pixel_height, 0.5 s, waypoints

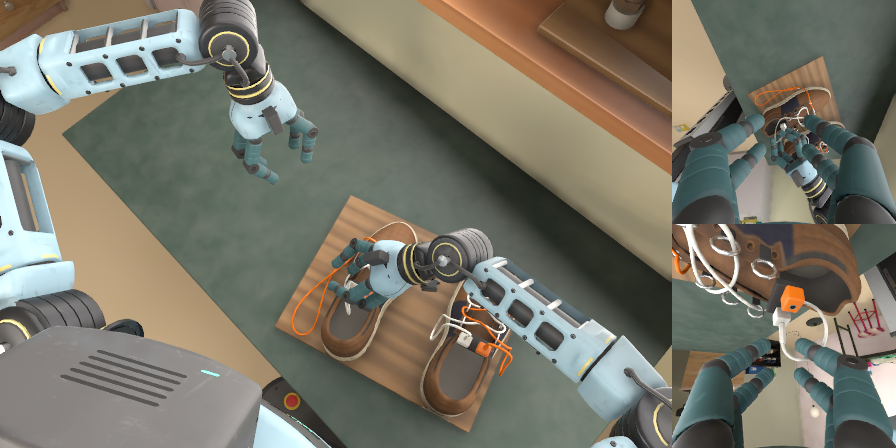R -36 833 248, -73 68 7, -14 -6 -99, 25, tips 18 -21 131, 19 19 131, -19 19 131, -19 -19 131. L -121 680 387, 14 97 -21, 83 0 56, 40, tips 18 28 131, 19 -28 131, -19 -28 131, -19 28 131. Base. Camera 1025, -6 92 38, 100 6 0

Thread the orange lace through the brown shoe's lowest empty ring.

R351278192500500500506t500498500i500504500m500504500r500496500 L282158346500500500501i500500500m500500500r500500500 B500500500
